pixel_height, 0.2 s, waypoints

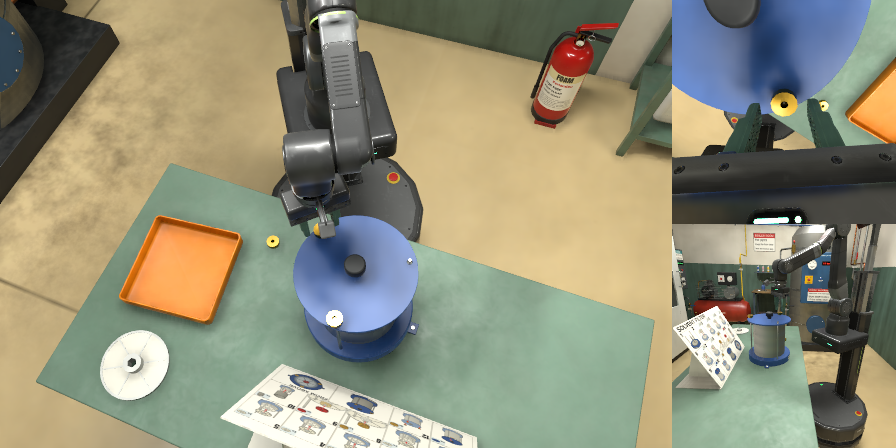R -85 905 461, 0 100 0, -93 0 -36, 47. Base. Camera 1170, -5 89 45, 100 6 0

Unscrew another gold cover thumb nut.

R320227248500502500501 B500500500
